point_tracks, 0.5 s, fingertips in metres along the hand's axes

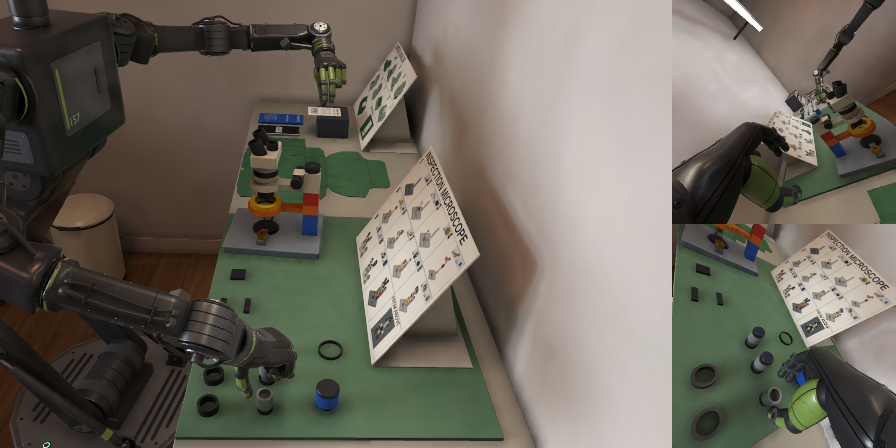R -121 255 886, -7 84 54, 68 -36 64, 43, tips 15 18 125, 24 75 125, 6 76 125, -10 40 66, -22 39 60. L -27 -329 1438, 6 100 5, -21 -4 98, 51, tips 15 -14 124, 24 -80 125, 6 -80 125, -10 -41 66, -21 -39 59. Base. Camera 778, 6 -84 -54
0: (261.1, 325.2, 0.821)
1: (246.0, 389.9, 0.866)
2: (275.5, 369.0, 0.906)
3 thumb: (0.015, 0.018, 0.125)
4 index: (0.024, 0.075, 0.125)
5 middle: (0.006, 0.076, 0.125)
6 ring: (-0.010, 0.040, 0.066)
7 little: (-0.022, 0.039, 0.060)
10: (322.2, 52.7, 1.432)
11: (322.3, 101.0, 1.473)
12: (327.5, 96.1, 1.404)
13 thumb: (0.015, -0.014, 0.124)
14 index: (0.024, -0.080, 0.125)
15 middle: (0.006, -0.080, 0.125)
16 ring: (-0.010, -0.041, 0.066)
17 little: (-0.021, -0.039, 0.059)
base: (0.000, 0.000, 0.000)

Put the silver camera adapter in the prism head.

0: (262.8, 336.5, 0.833)
1: (248.5, 400.3, 0.877)
2: (277.4, 378.9, 0.918)
4 index: (0.024, 0.076, 0.125)
6 ring: (-0.010, 0.040, 0.067)
15 middle: (0.006, -0.079, 0.125)
